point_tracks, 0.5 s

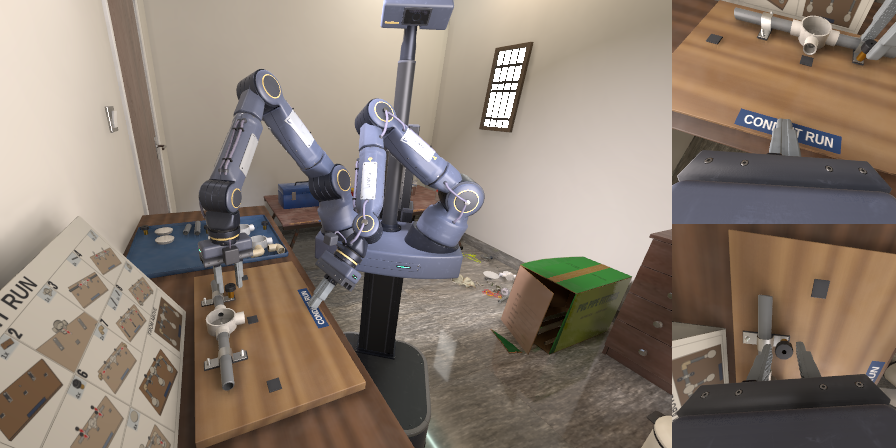R -260 148 740, -4 93 36, 81 -18 55, 34. L -52 189 728, -59 80 -10, -58 -33 75, 0. Base. Camera 478, 4 -93 -36
0: (224.3, 238.7, 0.696)
1: (217.5, 286.7, 0.725)
2: (239.7, 280.3, 0.755)
10: (342.5, 260.9, 0.740)
11: (311.2, 299.4, 0.735)
12: (315.5, 303.7, 0.720)
base: (0.000, 0.000, 0.000)

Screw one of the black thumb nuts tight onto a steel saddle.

0: (224.4, 239.1, 0.697)
1: (226.5, 290.1, 0.715)
2: (230.9, 278.0, 0.765)
10: (343.7, 265.4, 0.746)
11: (314.3, 304.5, 0.745)
12: (318.7, 308.9, 0.730)
